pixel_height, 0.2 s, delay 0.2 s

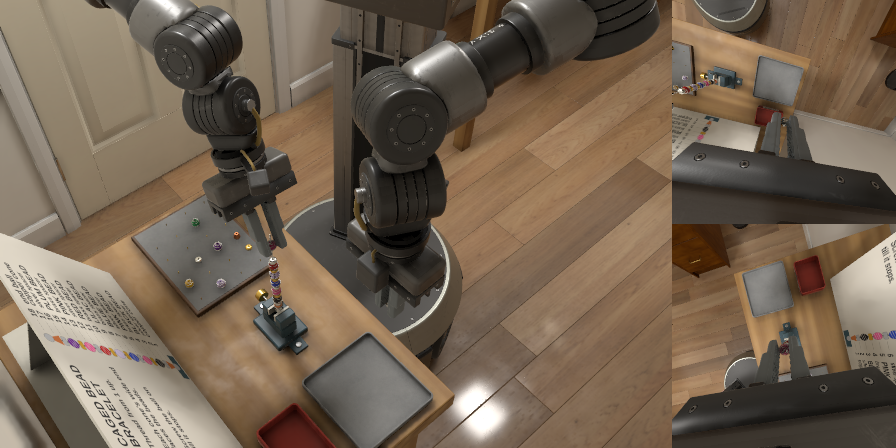R -92 819 629, 25 91 -32, -79 0 -61, 15. L 63 768 499, 0 100 0, 67 1 -74, 11. Base. Camera 1045, 0 78 63, 100 0 0

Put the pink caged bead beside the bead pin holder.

R266215281500500500494 L389300277500500500490 B500500500
